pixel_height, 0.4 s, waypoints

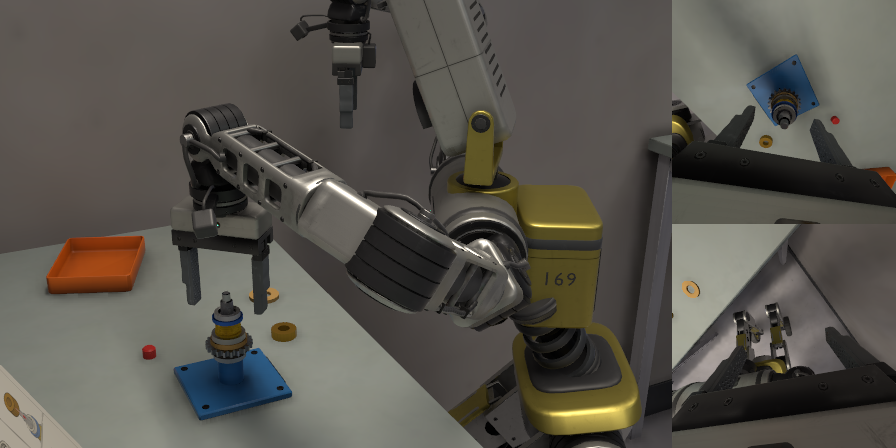R 19 377 1435, 0 100 0, 8 0 100, 110. L -137 482 951, 0 100 0, -95 0 30, 78. Base. Camera 607, 0 38 93, 100 1 0

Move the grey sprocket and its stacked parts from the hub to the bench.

R348110230500500500500 L228334073500500500501 B500500500
